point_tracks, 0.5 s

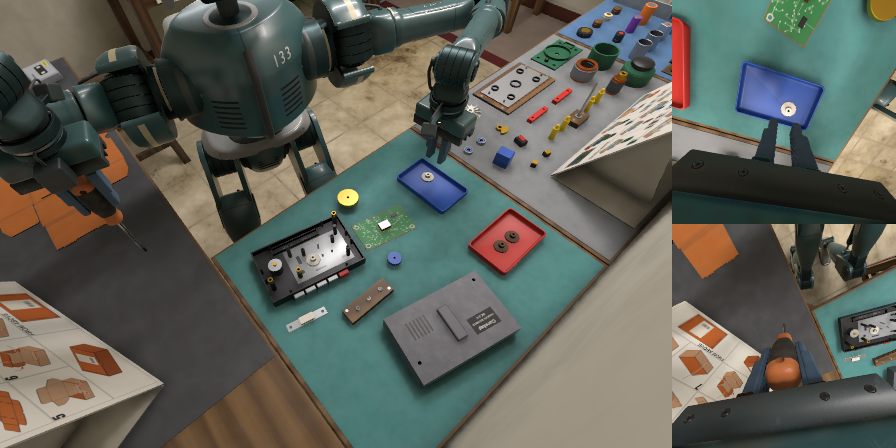R -358 -34 561, 4 54 84, 91 -37 19, 32. L 217 -151 807, 6 56 82, -70 -56 44, 18. Base. Camera 676, -5 -56 -83
0: (40.3, 142.8, 0.460)
1: (78.6, 206.5, 0.556)
2: (114.0, 194.2, 0.566)
10: (445.4, 108.0, 0.708)
11: (428.3, 149.1, 0.815)
12: (442.8, 157.6, 0.799)
base: (0.000, 0.000, 0.000)

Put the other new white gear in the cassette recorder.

0: (40.3, 142.7, 0.460)
1: (89.4, 202.7, 0.559)
2: (103.5, 197.8, 0.563)
10: (441.8, 111.5, 0.717)
11: (425.0, 151.4, 0.825)
12: (439.3, 160.0, 0.808)
